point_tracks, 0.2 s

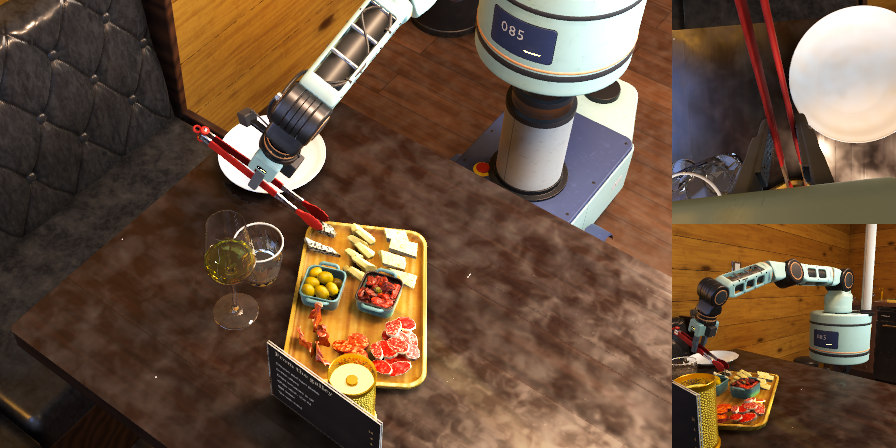R -138 -74 1901, -36 42 83, 49 -68 55, 23. Camera 1475, 0 -65 -76
0: (277.4, 147.2, 1.801)
1: (249.0, 188.4, 1.889)
2: (262.0, 172.4, 1.912)

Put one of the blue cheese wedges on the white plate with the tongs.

0: (277.8, 146.8, 1.801)
1: (250.7, 186.3, 1.891)
2: (261.0, 173.6, 1.910)
